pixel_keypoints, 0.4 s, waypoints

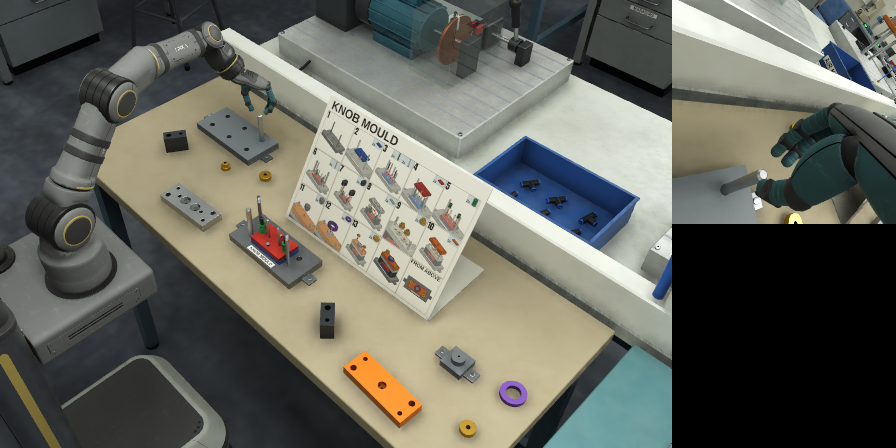R -187 -283 1723, 0 70 71, 99 7 -7, 24, tips 13 21 105, 18 58 106, 3 58 105. Base. Camera 1151, 0 -70 -71

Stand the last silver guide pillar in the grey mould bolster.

R420275510413336510434338509t499500500i500500500m500500500 B500500500
